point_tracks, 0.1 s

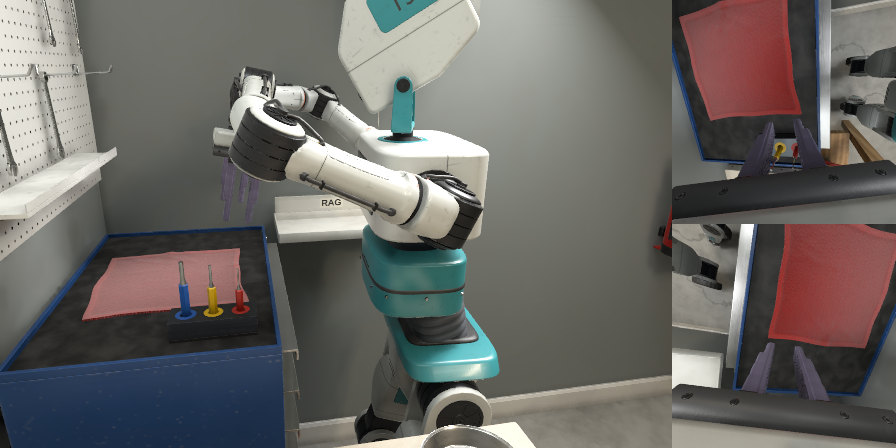R -268 -72 1215, -19 94 27, -95 -11 -30, 32. L -201 -18 958, -20 94 28, 95 11 30, 32. Base. Camera 477, 1 -95 -32
0: (237.5, 149.5, 1.182)
1: (241.4, 196.5, 1.223)
2: (220.8, 194.0, 1.207)
10: (245.2, 156.4, 0.925)
11: (249.4, 215.6, 0.965)
12: (223.5, 212.5, 0.950)
base: (0.000, 0.000, 0.000)

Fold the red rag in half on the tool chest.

0: (233.9, 166.2, 1.191)
1: (241.9, 211.6, 1.234)
2: (223.0, 211.3, 1.221)
10: (241.7, 174.7, 0.933)
11: (249.8, 232.0, 0.975)
12: (225.9, 231.2, 0.962)
